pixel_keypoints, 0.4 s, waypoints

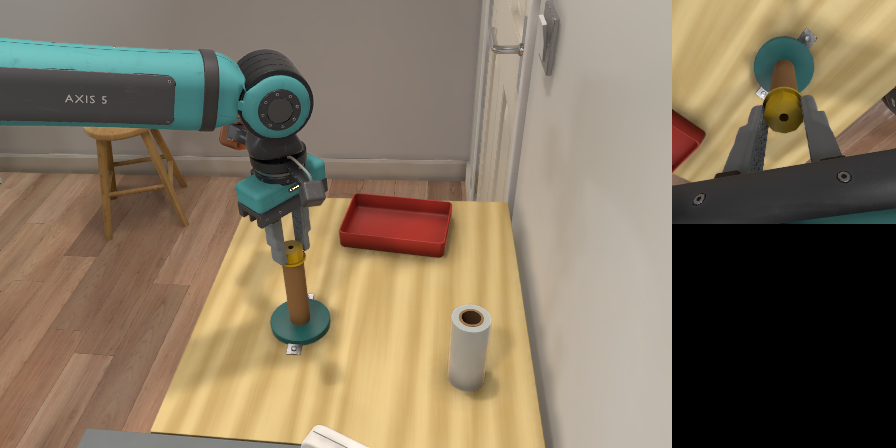R -61 31 847, 6 80 59, -72 45 -53, 31. Camera 669, -6 -80 -59

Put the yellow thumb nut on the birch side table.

R444418497454517500455544495
